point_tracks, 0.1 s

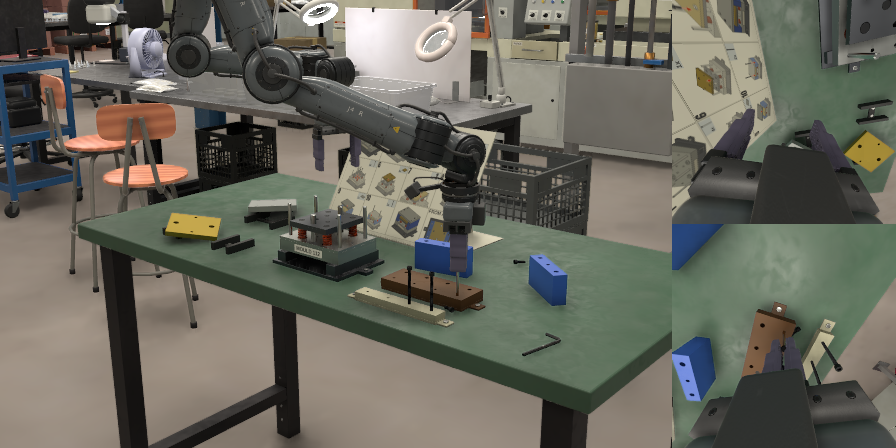R 224 72 1610, 2 96 28, -23 28 -93, 8. L 3 -142 2044, 2 96 28, -90 14 -40, 80. Base. Camera 622, -2 -96 -29
0: (458.7, 199.2, 1.576)
1: (458.3, 260.0, 1.623)
2: (456.8, 265.0, 1.597)
10: (335.6, 110.8, 2.010)
11: (316.7, 164.5, 2.023)
12: (355.7, 159.8, 2.064)
base: (0.000, 0.000, 0.000)

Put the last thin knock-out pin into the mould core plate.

0: (458.3, 186.1, 1.569)
1: (457.4, 248.0, 1.614)
2: (456.7, 251.5, 1.595)
10: (335.6, 110.8, 2.009)
11: (316.7, 164.5, 2.023)
12: (355.7, 159.9, 2.064)
